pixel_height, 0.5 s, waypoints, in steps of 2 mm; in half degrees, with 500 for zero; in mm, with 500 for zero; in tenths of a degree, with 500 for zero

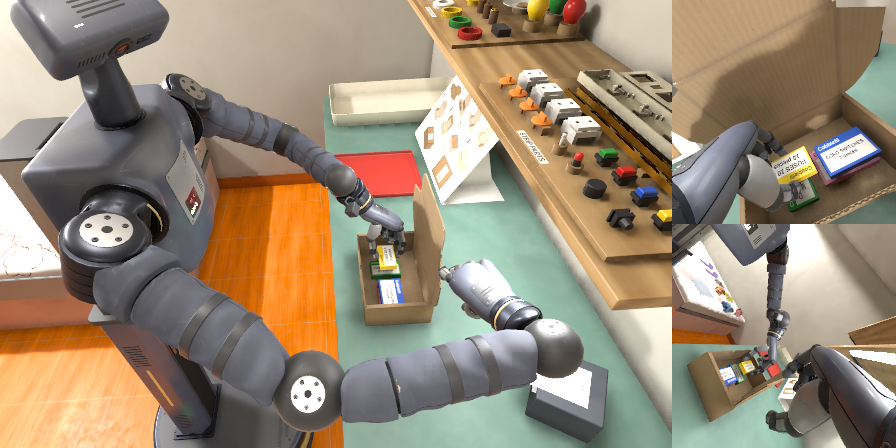R 189 595 458, 1 81 58, -53 -49 69, 32, tips 15 14 125, 15 80 126, 6 44 74, -10 40 66, -22 39 59. L 95 742 691, 1 97 -25, -100 0 -4, 22, tips 16 -21 124, 15 -71 125, 6 -45 63, -10 -43 56, -22 -42 51. Base. Camera 1664, -3 68 74, 100 4 0

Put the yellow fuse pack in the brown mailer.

R454290535500500500499t500501500i500500500m500500499r500500500l501500499 L385262444500501500486t500499500i500501500m500500500r500501500l501501500 B500500500
